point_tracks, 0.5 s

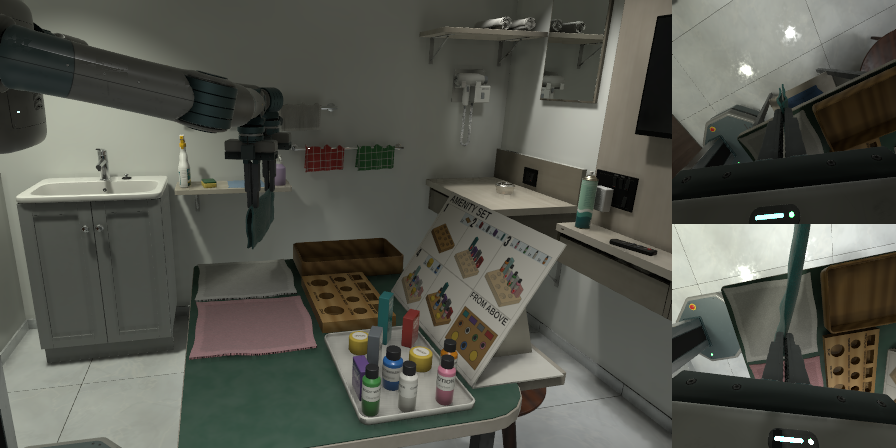R -220 -56 1297, -2 96 28, 100 4 -8, 4. L -202 -112 1488, -2 96 28, 100 4 -8, 4. Base. Camera 525, 2 -96 -28
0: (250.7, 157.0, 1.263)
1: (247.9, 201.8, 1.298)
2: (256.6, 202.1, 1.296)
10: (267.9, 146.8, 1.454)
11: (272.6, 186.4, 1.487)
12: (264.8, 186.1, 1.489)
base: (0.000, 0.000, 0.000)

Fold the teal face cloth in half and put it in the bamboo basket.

0: (251.0, 157.1, 1.263)
1: (248.7, 201.9, 1.297)
2: (256.1, 202.2, 1.296)
10: (268.1, 146.8, 1.453)
11: (272.4, 186.4, 1.486)
12: (265.4, 186.2, 1.488)
base: (0.002, 0.112, -0.001)
